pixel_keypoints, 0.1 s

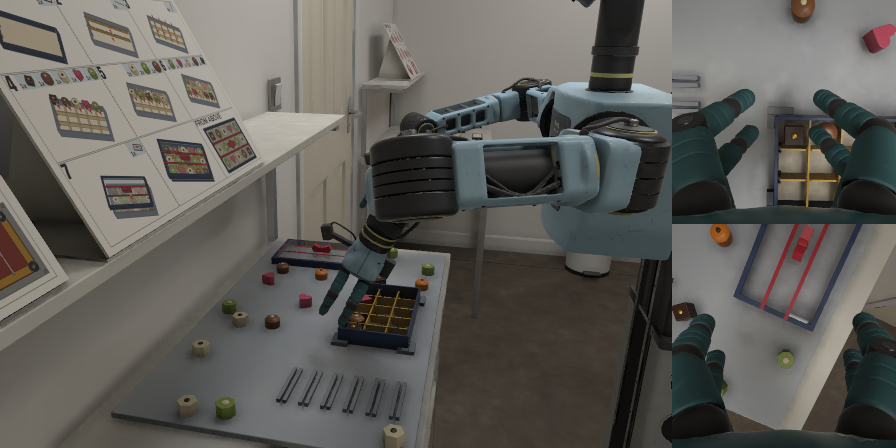R 98 -24 1392, -42 88 21, -20 -31 93, 112, tips 19 -66 131, 19 66 131, -19 66 131, -19 -66 131. L 4 142 1031, -44 82 38, 22 -31 93, 48, tips 19 32 131, 19 -32 131, -19 -32 131, -19 32 131. Base. Camera 1364, 1 -95 -32

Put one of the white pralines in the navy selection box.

R562416500t500500500i500500500m500500500r500500500 L512549465483616468473645460t500500500i500500501m500500500r500500500 B500500500
